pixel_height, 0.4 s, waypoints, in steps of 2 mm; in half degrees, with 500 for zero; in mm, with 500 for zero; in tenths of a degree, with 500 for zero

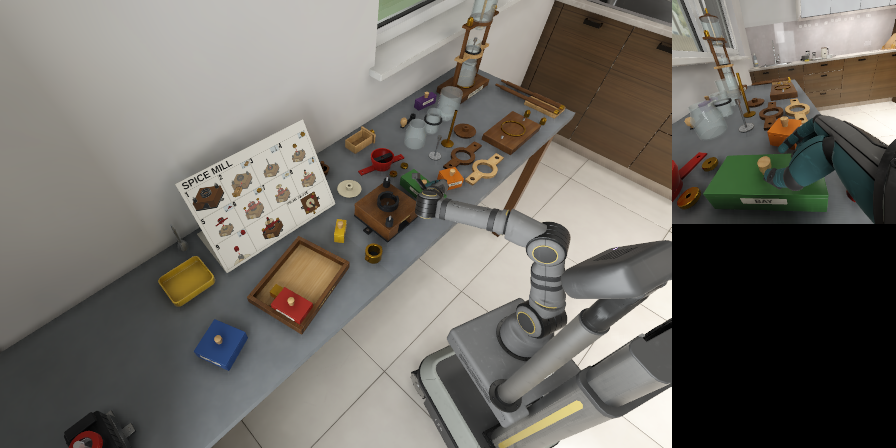R 293 934 898, -26 62 74, 94 0 33, 16, tips 12 19 105, 13 59 105, 6 36 62. Base. Camera 1856, -1 79 62, 100 1 0

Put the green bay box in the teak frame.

R424182454500500500498t501501500i500499500m500500500 B500500500
